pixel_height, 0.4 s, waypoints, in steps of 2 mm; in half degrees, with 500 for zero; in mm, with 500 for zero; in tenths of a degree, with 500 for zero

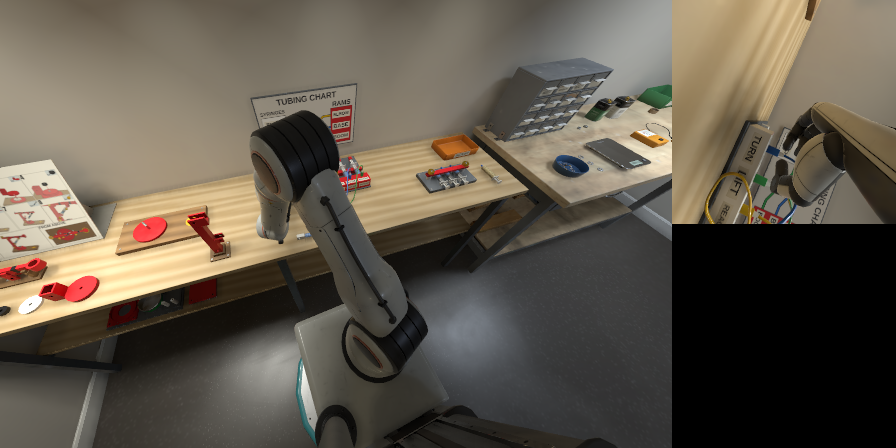R -207 654 679, 42 29 86, -90 0 44, 8, tips 25 45 155, 25 88 157, 9 62 104, -14 57 94, -31 56 82. Base. Camera 1589, 0 81 59, 100 0 0

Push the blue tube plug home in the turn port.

R277181492499500501525t495483507i497518507m500500501r500500500l500499502 B500500500
